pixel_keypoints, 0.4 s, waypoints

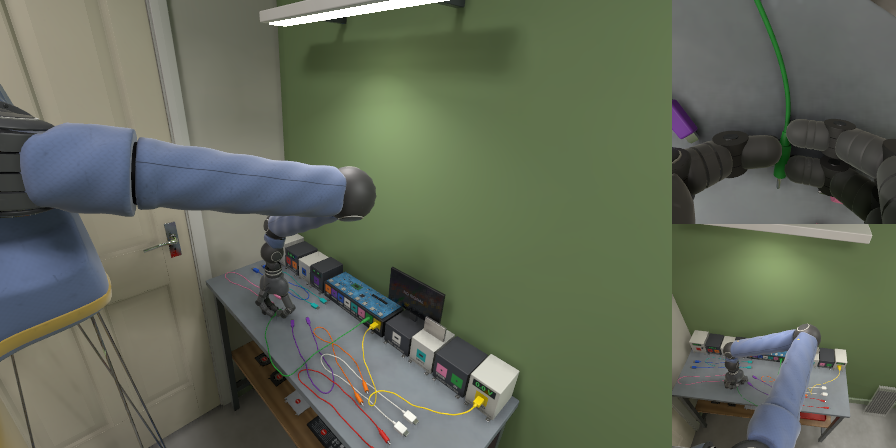R -218 333 1230, -2 91 41, -90 -19 38, 2, tips 0 -13 157, 15 11 159, -15 12 159. Base. Camera 814, 1 -91 -41

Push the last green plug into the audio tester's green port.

R438591497442632499439631495t500502499i500497500m500497500 B500500500
